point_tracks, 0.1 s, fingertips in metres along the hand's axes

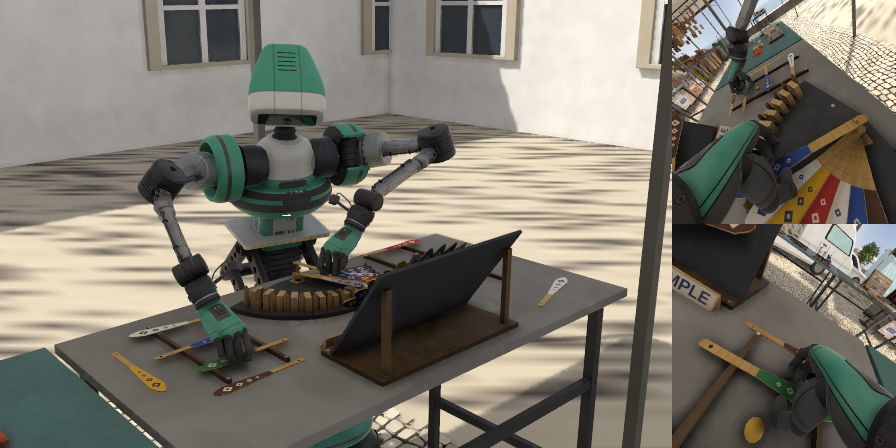R -213 296 1676, 13 92 36, 65 20 -74, 16, tips 17 25 107, 17 69 108, 6 43 74, -10 40 66, -22 39 59. L -13 135 2027, -10 93 36, 64 -21 74, 8, tips 18 -30 107, 18 -62 108, 6 -44 68, -10 -41 61, -22 -40 55. Base. Camera 757, -1 -96 -28
0: (227.4, 310.0, 1.632)
1: (233.0, 355.8, 1.689)
2: (242.1, 361.2, 1.662)
3 thumb: (0.017, 0.025, 0.107)
4 index: (0.017, 0.069, 0.108)
5 middle: (0.006, 0.043, 0.074)
6 ring: (-0.010, 0.040, 0.066)
7 little: (-0.022, 0.039, 0.059)
10: (334.8, 232.0, 1.984)
11: (333.6, 272.5, 2.038)
12: (326.7, 275.3, 2.017)
13 thumb: (0.018, -0.030, 0.107)
14 index: (0.018, -0.062, 0.108)
15 middle: (0.006, -0.044, 0.068)
16 ring: (-0.010, -0.041, 0.061)
17 little: (-0.022, -0.040, 0.055)
base: (0.000, 0.000, 0.000)

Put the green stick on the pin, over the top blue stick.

0: (227.6, 310.1, 1.633)
1: (234.0, 356.4, 1.687)
2: (241.4, 360.8, 1.665)
3 thumb: (0.018, 0.029, 0.107)
4 index: (0.018, 0.065, 0.108)
7 little: (-0.021, 0.039, 0.059)
10: (335.1, 237.9, 1.990)
11: (333.5, 278.4, 2.042)
12: (327.4, 280.9, 2.023)
13 thumb: (0.017, -0.032, 0.105)
14 index: (0.018, -0.058, 0.107)
16 ring: (-0.010, -0.040, 0.061)
17 little: (-0.021, -0.040, 0.055)
